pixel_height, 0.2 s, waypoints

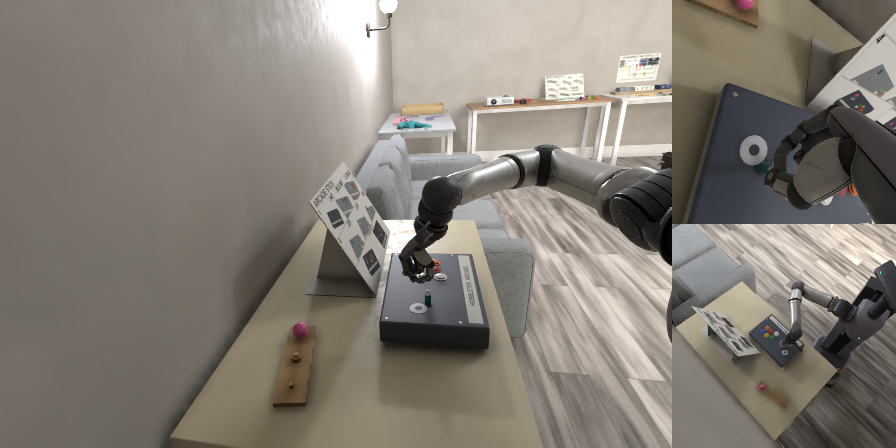R 144 429 699, 23 95 -23, -65 33 68, 0, tips 14 33 90, 16 42 92, 6 36 59, -8 34 52. Base. Camera 553, -3 37 93, 100 9 0

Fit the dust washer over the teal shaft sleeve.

R420283124499500499500t500502499i500498499m500500498r500501499 B500500500
